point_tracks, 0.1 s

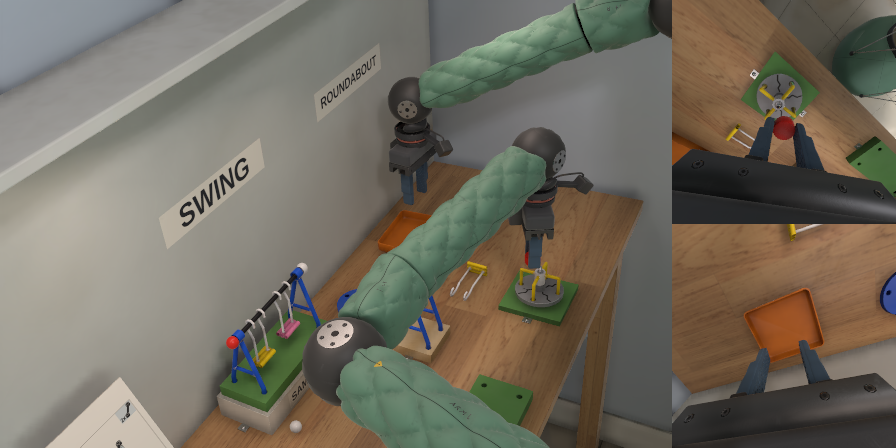R 163 -65 1615, 10 82 56, -58 50 -64, 42. L 353 56 1405, 10 82 56, -6 57 -82, 28. Base. Camera 980, -10 -82 -56
0: (411.8, 140.0, 1.548)
1: (421.9, 184.4, 1.635)
2: (406.5, 198.6, 1.595)
10: (534.7, 198.0, 1.338)
11: (533.8, 262.4, 1.385)
12: (529.9, 246.5, 1.425)
base: (0.000, 0.000, 0.000)

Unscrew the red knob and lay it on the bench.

0: (411.3, 140.1, 1.548)
1: (421.5, 184.5, 1.634)
2: (406.1, 198.7, 1.595)
10: (518.3, 208.2, 1.320)
11: (516.0, 271.1, 1.373)
12: (516.5, 258.5, 1.402)
